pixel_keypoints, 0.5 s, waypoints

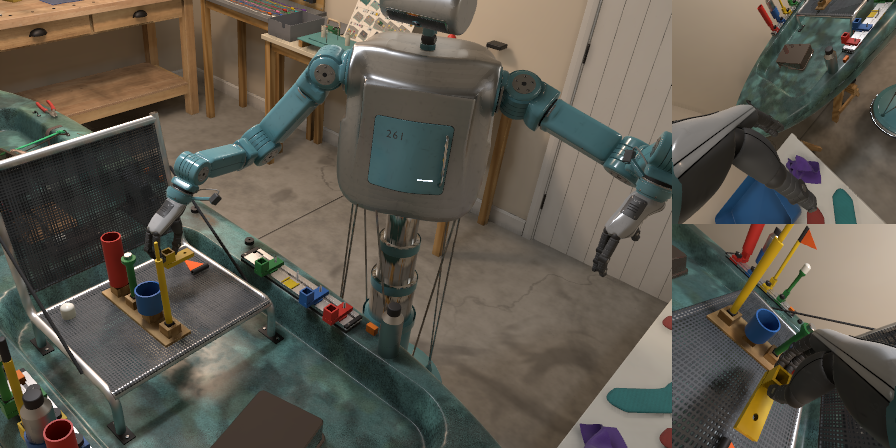R -419 73 1566, -5 84 53, -68 36 -63, 22, tips 15 28 124, 24 66 125, 7 66 125. L 565 56 1266, 18 70 69, 78 -53 33, 96, tips 15 12 123, 21 -106 124, 4 -106 125. Base. Camera 1066, 6 -83 -55

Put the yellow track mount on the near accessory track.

R409481498414538496406544502t501513496i499493498m500493497 L786476500 B500500500
